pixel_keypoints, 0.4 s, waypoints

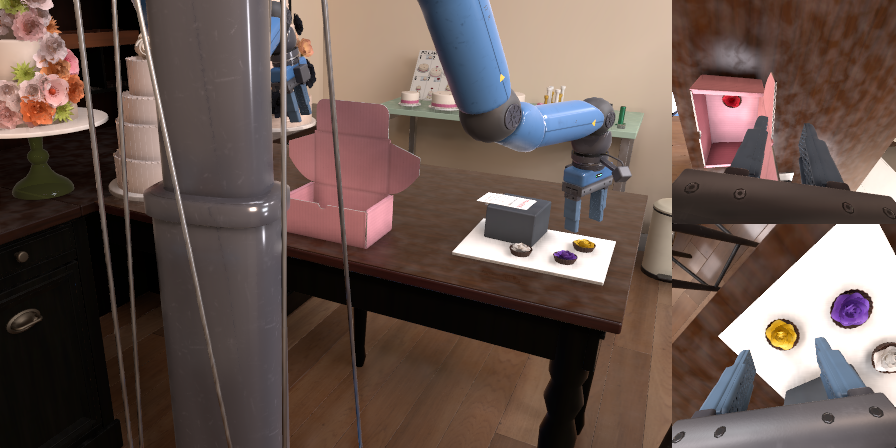R 523 -9 1276, 10 90 43, -85 30 -44, 66. L -86 -264 1445, 23 85 47, 49 -52 71, 36. Base. Camera 1313, 1 -94 -35

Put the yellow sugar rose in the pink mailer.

R751445516758513513733531516 L450261500 B500500500
